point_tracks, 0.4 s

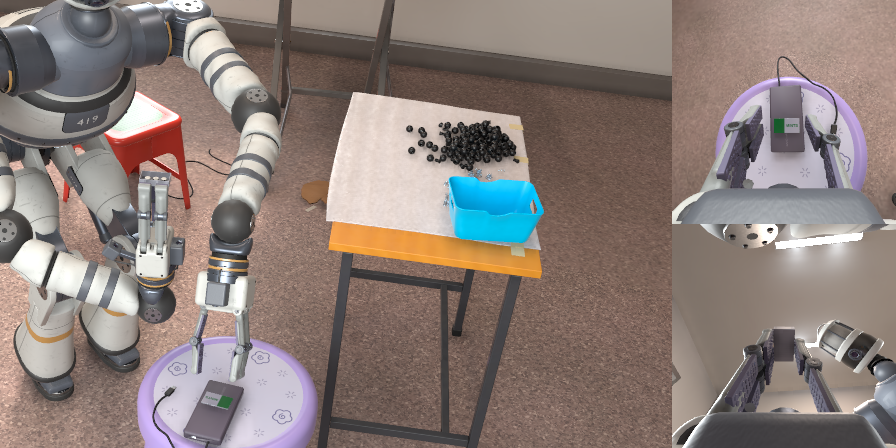R -284 -56 1483, 10 -83 -55, 0 -55 84, 25. L -188 224 1494, -11 99 2, -97 -12 22, 55. Camera 1552, 10 -83 -55
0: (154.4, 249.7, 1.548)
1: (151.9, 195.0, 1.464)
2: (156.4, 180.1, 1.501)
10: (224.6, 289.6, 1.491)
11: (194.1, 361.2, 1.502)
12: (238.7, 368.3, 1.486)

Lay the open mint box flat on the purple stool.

0: (154.2, 249.5, 1.548)
1: (152.1, 193.3, 1.467)
2: (155.8, 181.3, 1.497)
10: (220.8, 236.5, 1.442)
11: (190.0, 310.6, 1.457)
12: (236.9, 316.9, 1.446)
